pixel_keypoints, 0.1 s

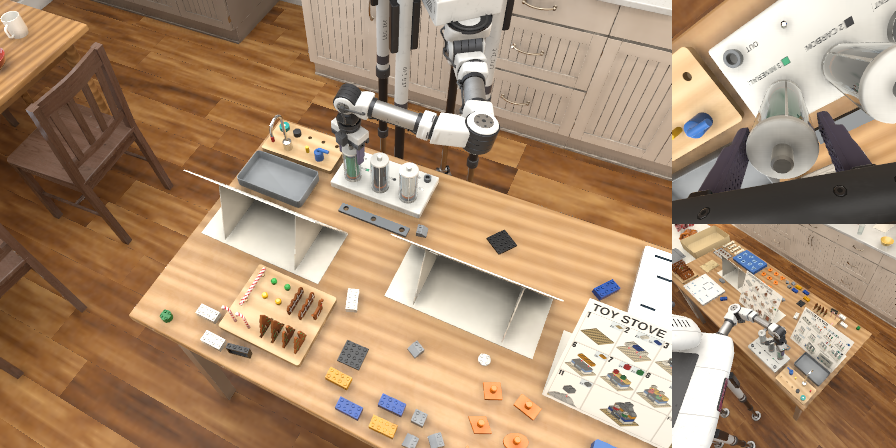R 47 -214 1677, 7 56 83, 70 56 -44, 65. Base. Camera 2249, -8 -56 -82

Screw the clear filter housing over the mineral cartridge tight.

R512353499502391494527398505
